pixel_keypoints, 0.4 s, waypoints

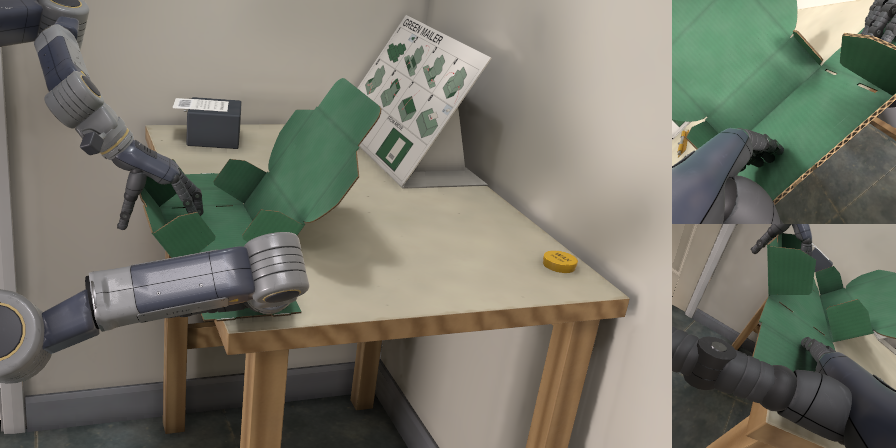R -121 160 1165, -11 84 54, -14 -55 82, 96, tips 122 2 32, 26 145 95, 4 157 97, -19 147 95, -40 122 85. L -291 -5 1396, -1 91 42, -98 7 -18, 96, tips 15 13 123, 21 -106 124, 4 -105 125, -12 -107 122, -28 -103 103. Base. Camera 1389, 9 -91 -40

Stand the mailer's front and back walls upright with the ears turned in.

R418572508414721501410643504t500499499i501490511m501488513r504497505 L326397505297500504358499503t501499500i500518502m500516500r500518500l500514506 B500500500
